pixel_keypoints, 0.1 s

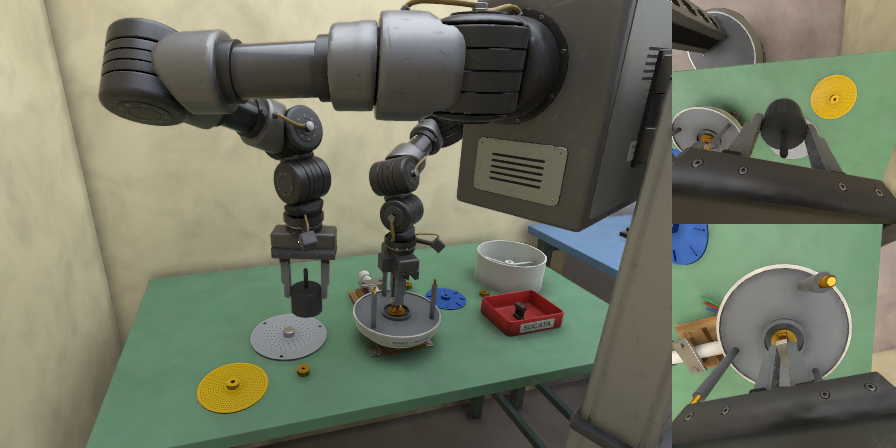R 140 170 935, 0 94 35, 24 34 -91, 13. L -55 122 750, 1 94 35, -100 -2 7, 57. Base. Camera 596, 0 -94 -35

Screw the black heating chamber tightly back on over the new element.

R562536499555598508564616489 L467506499452596499488598500 B500500500
